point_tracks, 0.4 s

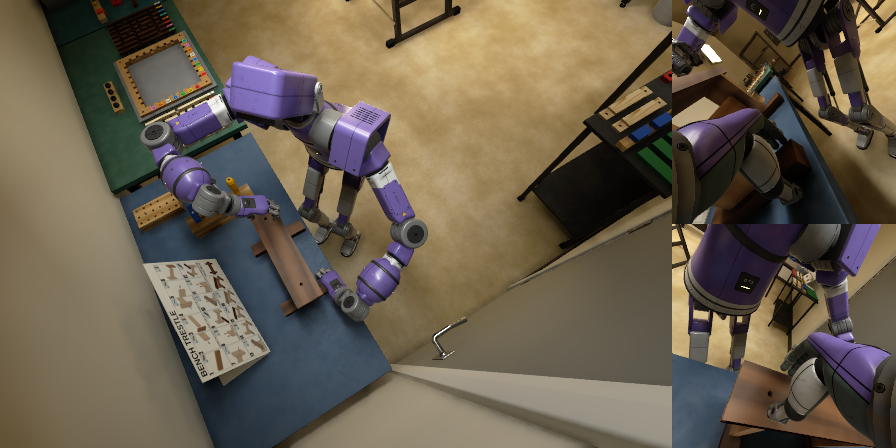R -240 -34 1154, 6 36 93, 96 -26 4, 54, tips 15 13 125, 21 82 125, 3 81 125, -12 82 122. L -23 220 1300, -23 29 93, 50 86 -15, 66, tips 15 -6 125, 21 -87 126, 4 -87 125, -12 -87 122. Base. Camera 2111, -6 -36 -93
0: (251.3, 196.9, 1.043)
1: (250.5, 215.7, 1.153)
2: (272.4, 209.8, 1.156)
3: (0.015, 0.013, 0.125)
4: (0.021, 0.082, 0.125)
5: (0.003, 0.081, 0.125)
6: (-0.012, 0.082, 0.122)
10: (336.2, 278.0, 1.188)
11: (334.5, 293.2, 1.293)
12: (323.0, 272.5, 1.306)
13: (0.015, -0.006, 0.125)
14: (0.021, -0.087, 0.126)
15: (0.004, -0.087, 0.125)
16: (-0.012, -0.087, 0.122)
base: (0.000, 0.000, 0.000)

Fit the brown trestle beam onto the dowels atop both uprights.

0: (251.3, 197.0, 1.043)
1: (250.5, 215.8, 1.153)
2: (272.5, 209.8, 1.156)
6: (-0.013, 0.082, 0.122)
10: (336.2, 278.2, 1.189)
11: (333.8, 292.0, 1.295)
12: (323.7, 273.9, 1.306)
13: (0.015, -0.011, 0.125)
14: (0.021, -0.082, 0.126)
15: (0.004, -0.080, 0.125)
16: (-0.012, -0.080, 0.122)
